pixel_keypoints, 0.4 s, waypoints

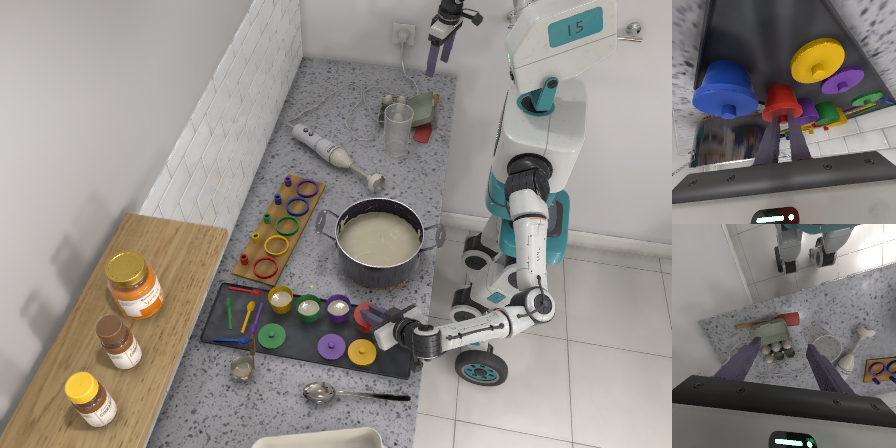R 320 -502 1865, -6 60 80, -58 63 -52, 85. L 86 230 1540, -45 -13 89, -84 41 -36, 16. Base. Camera 2320, -1 -63 -77

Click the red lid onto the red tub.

R606214499606250499590274499 L554650502527634504533629500 B500500501
